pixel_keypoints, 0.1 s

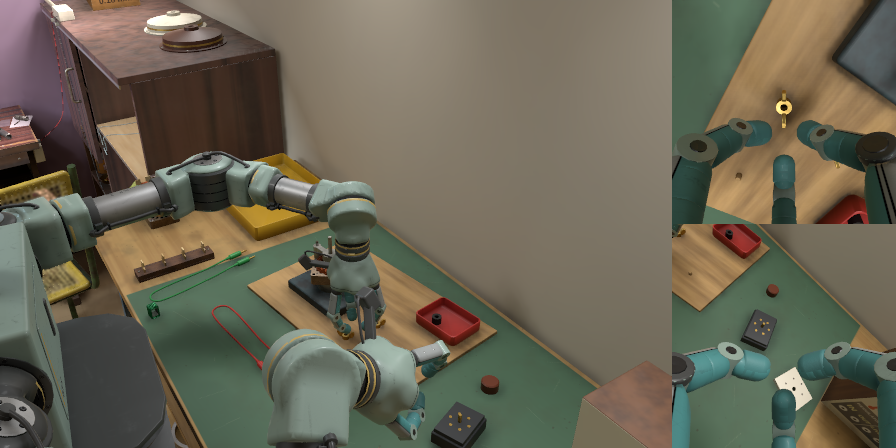R 103 194 801, 54 21 82, 76 31 -58, 24, tips 0 -20 133, 17 9 133, -17 10 133. L 34 178 1183, 4 86 51, -19 -49 85, 23, tips 0 20 146, 17 -10 147, -17 -10 146. Base. Camera 804, -4 -86 -51

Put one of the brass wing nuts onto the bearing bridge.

R534730500567720500596743500t500500500i500500500m500500500 L516563500514632502520655498t500500500i500500500m500500501 B500500500
